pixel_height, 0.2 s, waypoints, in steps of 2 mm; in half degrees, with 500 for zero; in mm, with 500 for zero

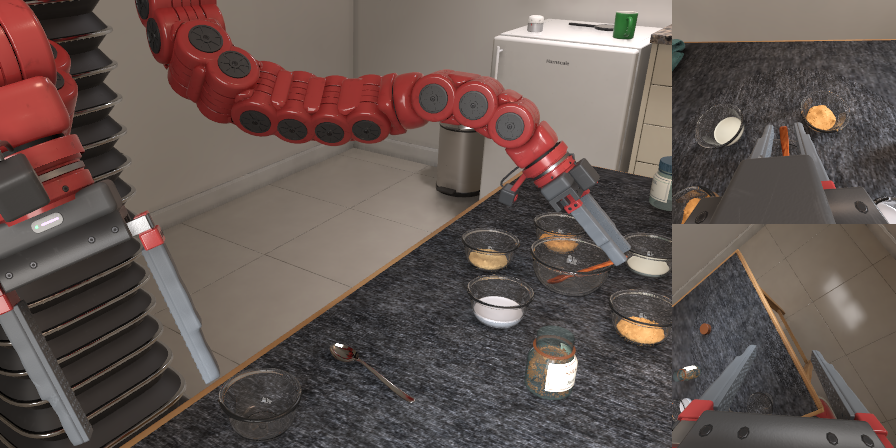R -132 289 357, 37 90 -21, -90 30 -30, 80. L 396 434 841, 62 70 -34, -48 0 -88, 30. Camera 1296, 0 42 91, 100 1 0

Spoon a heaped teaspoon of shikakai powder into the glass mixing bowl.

R141391503 L621254427500501500500
